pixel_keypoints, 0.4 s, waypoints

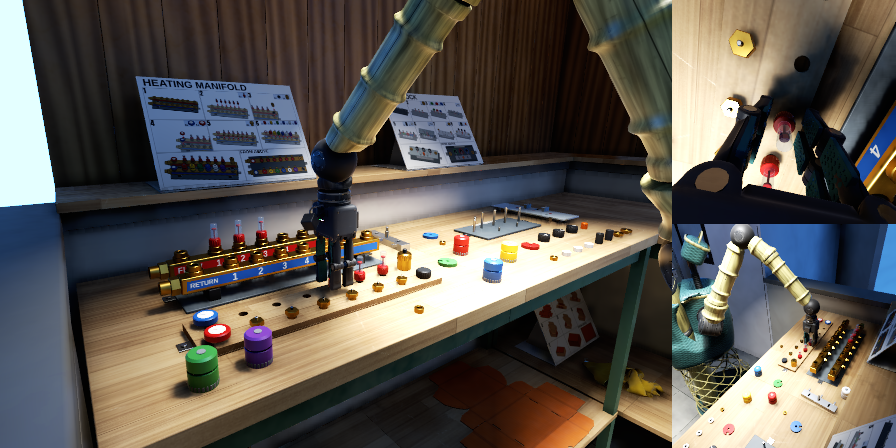R -3 103 794, 0 97 25, -57 -20 80, 37. Base. Camera 1218, 0 -97 -25

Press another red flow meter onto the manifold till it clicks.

R497490501501578520495573483 B500500500
